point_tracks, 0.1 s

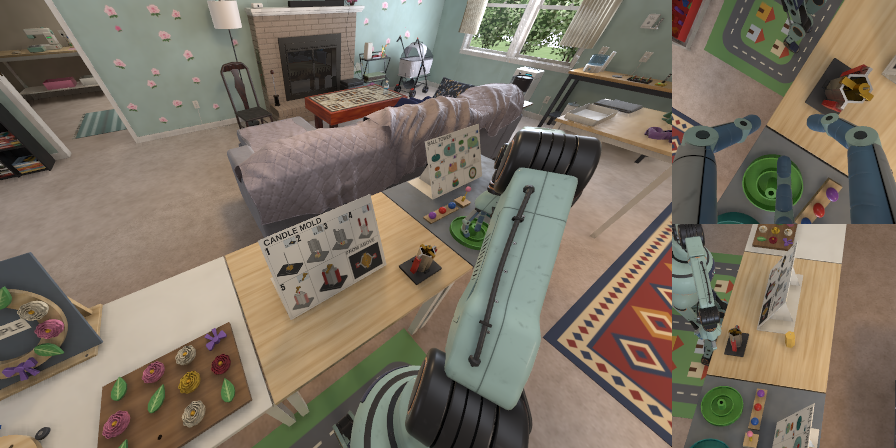R 478 31 775, -6 85 52, -56 -47 69, 60, tips 0 -38 146, 33 19 147, -33 19 146. Base. Camera 784, 0 -70 -71
0: (492.5, 200.1, 0.712)
1: (489.6, 238.4, 0.747)
2: (466.2, 226.6, 0.802)
3: (0.000, -0.038, 0.146)
4: (0.033, 0.019, 0.147)
5: (-0.033, 0.019, 0.146)
base: (0.000, 0.000, 0.000)

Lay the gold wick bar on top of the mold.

done
